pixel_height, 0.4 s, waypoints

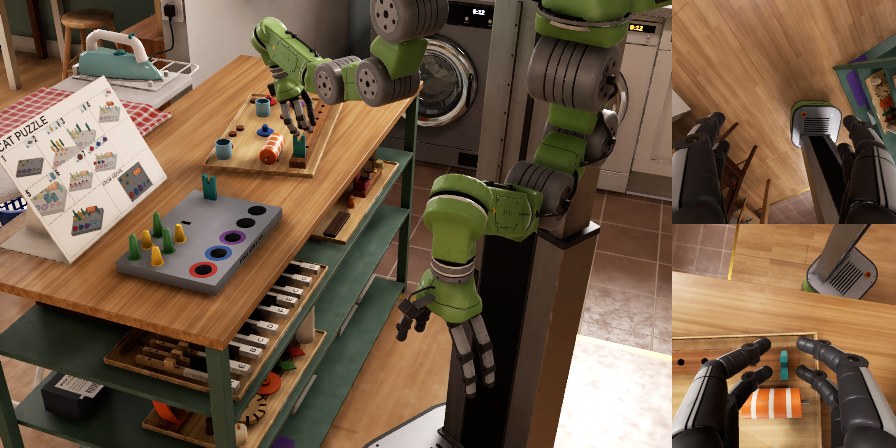R -77 899 1934, 33 94 -6, -18 0 -98, 28, tips 18 -22 147, 18 22 147, -18 22 146, -18 -22 146. L 163 790 908, 0 100 0, -59 0 81, 126, tips 18 74 147, 18 -74 147, -18 -74 147, -18 74 147. Base. Camera 1016, 0 53 85, 100 -1 0

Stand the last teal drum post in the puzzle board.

R305137085499501499486t500509500i500493500m500495500r500507500 L443354226 B500500500
